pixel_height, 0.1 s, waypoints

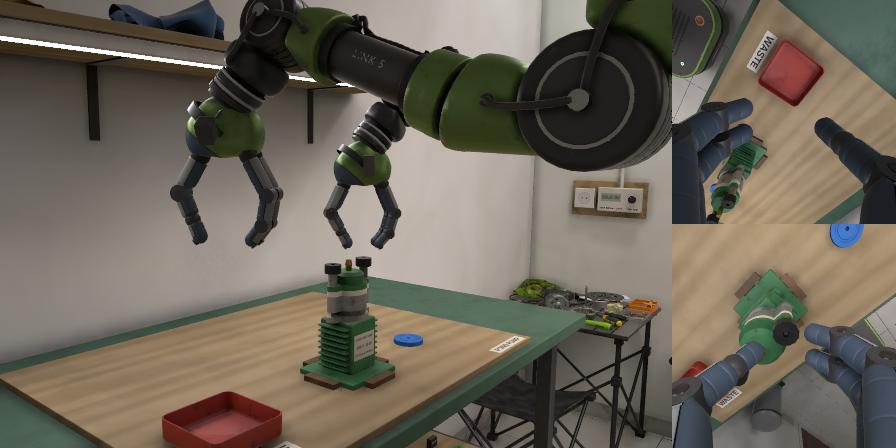R 43 142 944, 1 100 0, 98 -1 21, 33, tips 0 -25 145, 12 25 146, -12 25 146. L -125 95 686, 0 100 0, -98 0 18, 50, tips 0 34 146, 12 -33 147, -12 -33 147. Base. Camera 366, 0 12 99, 100 0 0

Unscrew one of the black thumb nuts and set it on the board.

R362250204500500501503t500498500i500501500m500501500 L226230271500500500499t500500500i500500500m500500500 B500499500
